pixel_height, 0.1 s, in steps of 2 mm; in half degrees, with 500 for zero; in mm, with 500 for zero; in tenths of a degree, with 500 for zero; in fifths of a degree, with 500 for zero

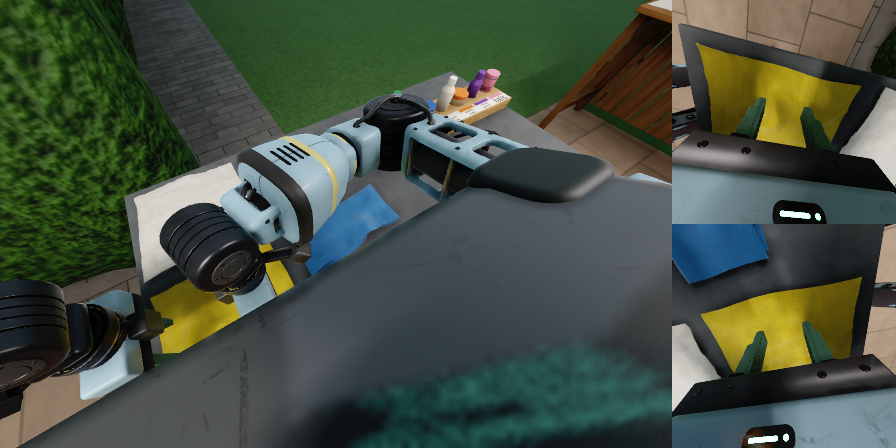R -128 423 92, 0 100 -1, 52 -1 -86, 50. L -282 420 12, 0 100 1, -51 -1 86, 50. Base. Head -31 61. Camera 1284, 0 87 49, 100 0 0

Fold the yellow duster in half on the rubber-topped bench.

R268293422500500501500 L171341423500501501500
